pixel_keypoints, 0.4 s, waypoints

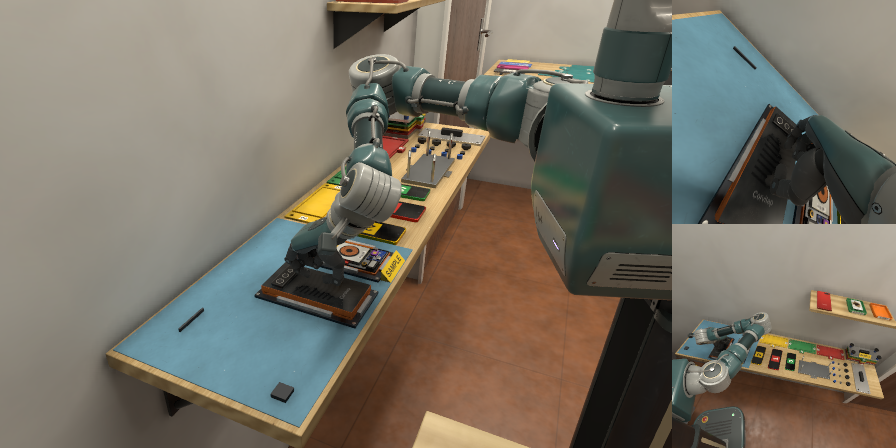R -32 98 848, 9 81 58, -88 -21 43, 13, tips 17 27 106, 17 67 108, 6 43 74, -10 41 64, -22 39 57. Base. Camera 1325, 0 -88 -48

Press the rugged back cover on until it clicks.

R475509505491594504473584506t500500500i500500500m500500501r500499502l501500502 B500500500
